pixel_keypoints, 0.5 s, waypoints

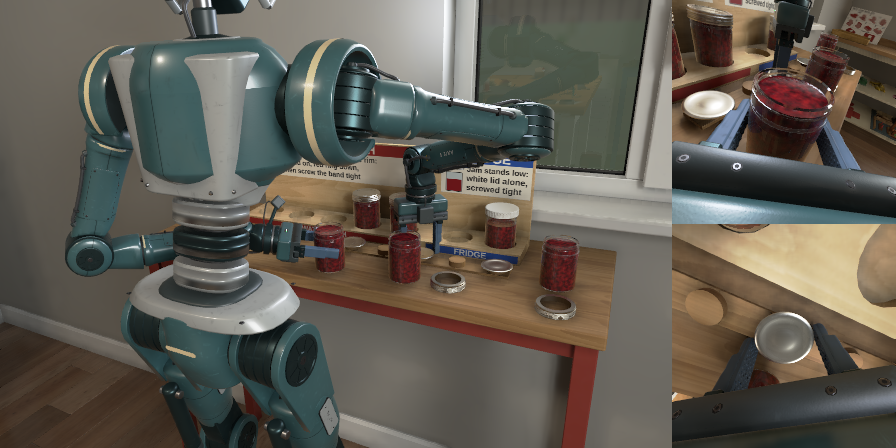R 190 57 1229, 4 94 35, 99 -10 14, 65. L -7 49 1204, 99 11 7, 2 37 -93, 70. Base. Camera 531, -5 -93 -36

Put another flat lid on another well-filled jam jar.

R581454496564532497597526496 L442515502494537504496515495 B500500500
